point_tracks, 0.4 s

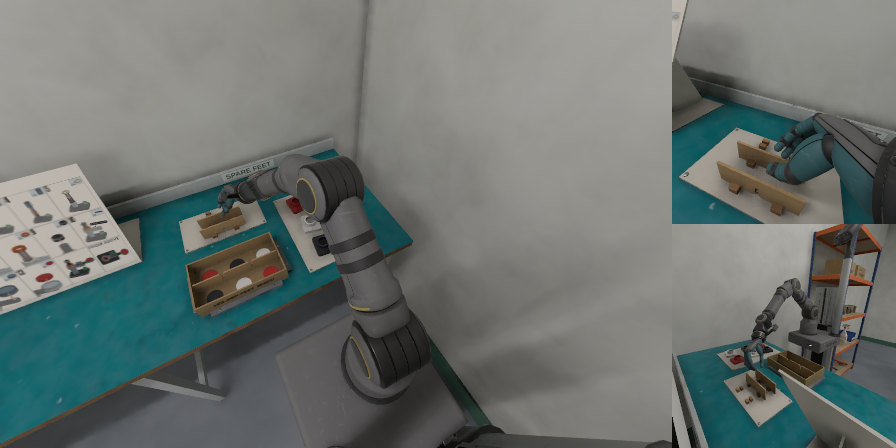R -348 -47 791, -56 69 47, -45 -72 52, 16, tips 13 25 104, 18 54 106, 3 54 105. Base. Camera 1484, 0 -61 -79
0: (236.4, 177.7, 0.734)
1: (223.0, 211.9, 0.781)
2: (220.4, 203.7, 0.800)
3: (0.013, 0.025, 0.104)
4: (0.018, 0.054, 0.106)
5: (0.003, 0.054, 0.105)
base: (0.000, 0.000, 0.000)

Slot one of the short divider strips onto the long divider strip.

0: (234.2, 174.0, 0.760)
1: (222.7, 208.2, 0.806)
2: (220.1, 200.6, 0.826)
3: (0.013, 0.025, 0.105)
5: (0.003, 0.054, 0.106)
